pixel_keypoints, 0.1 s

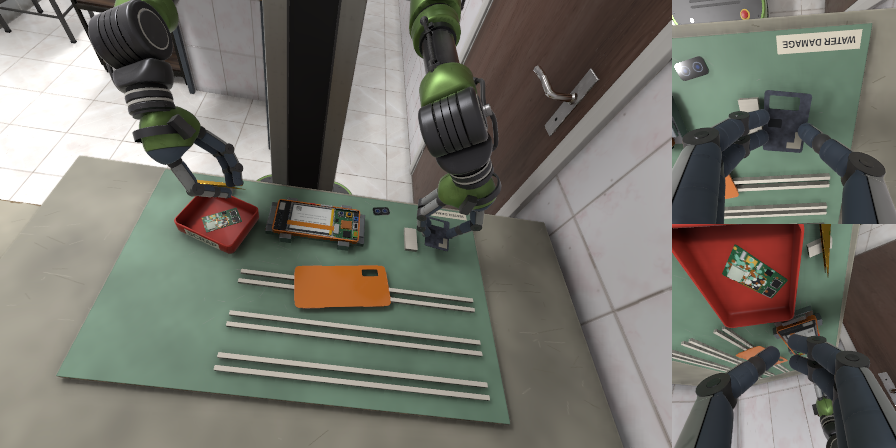R -183 -66 548, 52 57 63, 33 -82 47, 8, tips 0 -13 145, 12 12 147, -12 12 147. L 197 9 616, -12 56 82, 96 26 -4, 28, tips 0 23 145, 12 -23 146, -12 -23 147. Base. Camera 1388, 13 -56 -82

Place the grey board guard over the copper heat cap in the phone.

R332361500386451498396430502t500500500i500500501m500500500 L597432483581500487565494485t500491498i500506498m500508498 B500500500
